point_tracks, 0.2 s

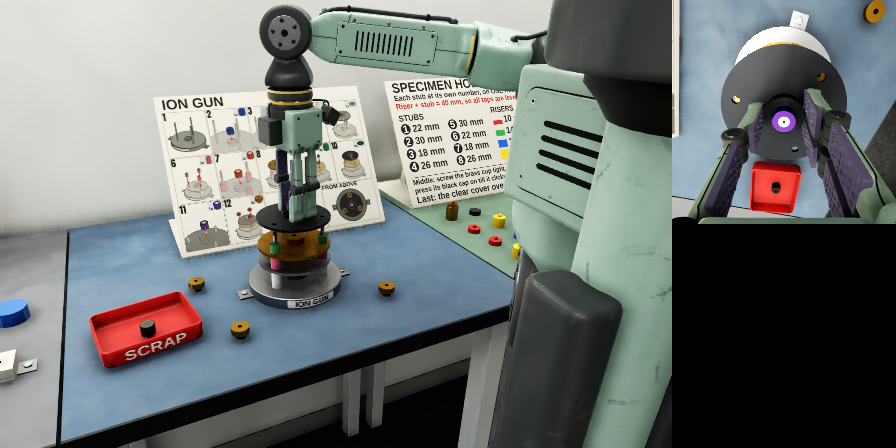R -65 -32 752, -1 91 40, 65 31 -70, 34. Base. Camera 418, 1 -92 -40
0: (290.1, 124.4, 0.704)
1: (282.5, 197.3, 0.771)
2: (303.3, 207.3, 0.733)
base: (0.000, 0.000, 0.000)

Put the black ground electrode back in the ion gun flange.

0: (290.3, 125.5, 0.704)
1: (284.4, 199.1, 0.768)
2: (301.3, 207.3, 0.737)
